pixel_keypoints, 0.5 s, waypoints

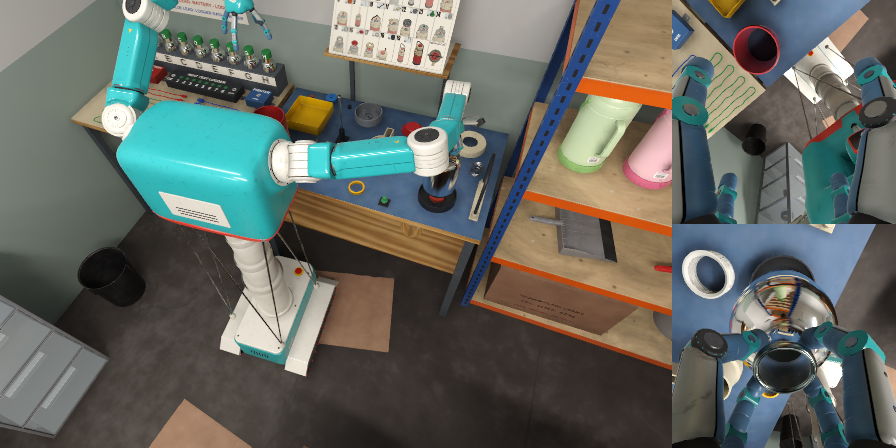R 358 -247 1346, 8 57 82, -75 57 -33, 40, tips 0 -26 122, 27 0 122, 0 27 122, -26 0 122. L -265 -567 1230, 6 57 82, 95 22 -23, 126, tips 0 73 123, 73 0 123, 0 -73 123, -73 0 123. Base. Camera 2019, -6 -56 -82

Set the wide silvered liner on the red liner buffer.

R614345505613383503604393507t500527485i463500477m500464477r536500478 L400153500 B500500500
